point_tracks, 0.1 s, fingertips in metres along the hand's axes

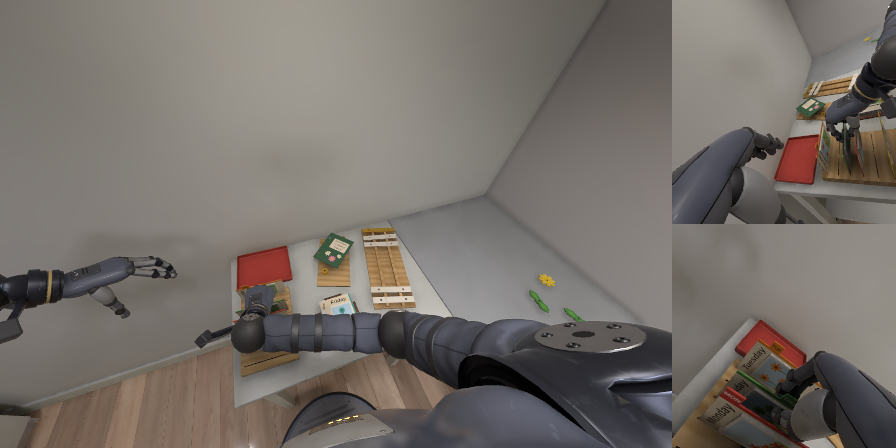R -226 250 673, -4 55 83, -27 -81 52, 1, tips 15 39 124, 23 54 125, 5 55 125, -10 40 61, -21 39 55. L -435 159 519, 23 60 77, -64 69 -35, 96, tips 15 12 123, 21 -106 124, 4 -106 125, -13 -107 122, -28 -104 102. Base. Camera 771, 0 -68 -74
0: (248.6, 294.6, 0.573)
1: (260.0, 309.6, 0.668)
2: (259.3, 302.8, 0.678)
3 thumb: (0.015, 0.039, 0.124)
4 index: (0.023, 0.054, 0.125)
5 middle: (0.005, 0.055, 0.125)
6 ring: (-0.010, 0.040, 0.061)
7 little: (-0.021, 0.039, 0.055)
10: (92.6, 268.6, 0.427)
11: (123.4, 312.2, 0.499)
12: (169.8, 272.4, 0.539)
13 thumb: (0.015, 0.012, 0.123)
14 index: (0.021, -0.106, 0.124)
15 middle: (0.004, -0.106, 0.125)
16 ring: (-0.013, -0.107, 0.122)
17 little: (-0.028, -0.104, 0.102)
base: (0.000, 0.000, 0.000)

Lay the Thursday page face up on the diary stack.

0: (248.6, 294.5, 0.573)
1: (259.9, 309.5, 0.668)
2: (259.3, 302.8, 0.678)
3 thumb: (0.017, 0.057, 0.117)
4 index: (0.021, 0.045, 0.122)
5 middle: (0.005, 0.046, 0.120)
6 ring: (-0.010, 0.040, 0.058)
7 little: (-0.021, 0.039, 0.053)
10: (92.6, 268.5, 0.427)
11: (123.4, 312.2, 0.499)
12: (169.9, 272.3, 0.539)
